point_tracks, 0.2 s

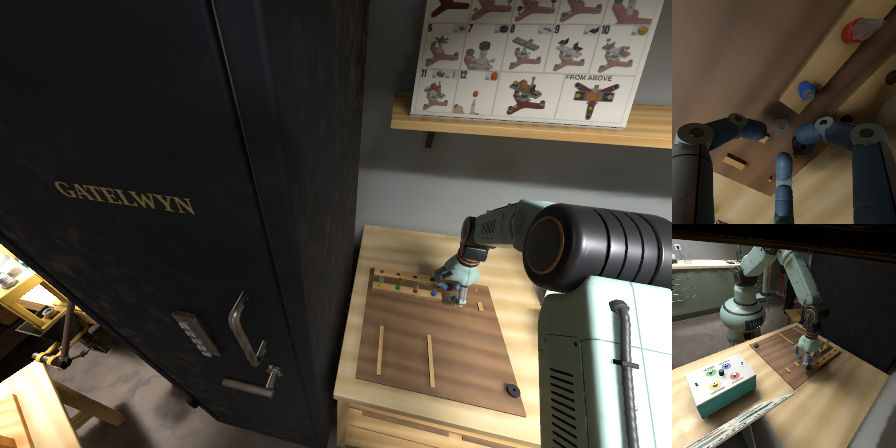R 361 212 788, 1 76 65, 9 -65 76, 32, tips 0 -28 134, 19 11 132, -19 11 132. Base. Camera 1567, 0 -76 -65
0: (462.7, 265.7, 0.710)
1: (452.5, 297.9, 0.768)
2: (448.4, 283.8, 0.807)
3: (0.000, -0.028, 0.134)
4: (0.019, 0.011, 0.132)
5: (-0.019, 0.011, 0.132)
base: (0.000, 0.000, 0.000)

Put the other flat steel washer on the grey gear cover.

0: (462.4, 267.6, 0.714)
1: (452.2, 299.1, 0.773)
2: (448.2, 285.6, 0.810)
3: (0.000, -0.023, 0.133)
4: (0.019, 0.012, 0.133)
5: (-0.019, 0.012, 0.132)
